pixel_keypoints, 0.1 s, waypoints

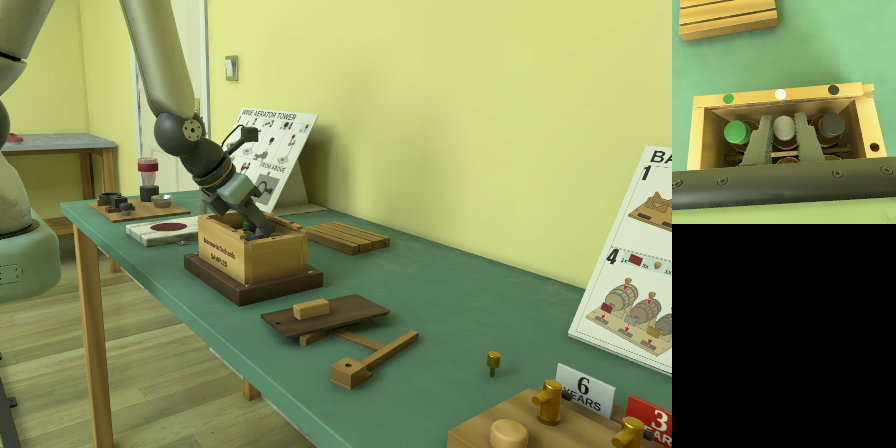R -131 5 955, 49 66 57, 61 21 -77, 22. Camera 332, 3 -97 -24

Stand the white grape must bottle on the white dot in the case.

R385432500419498504433508496
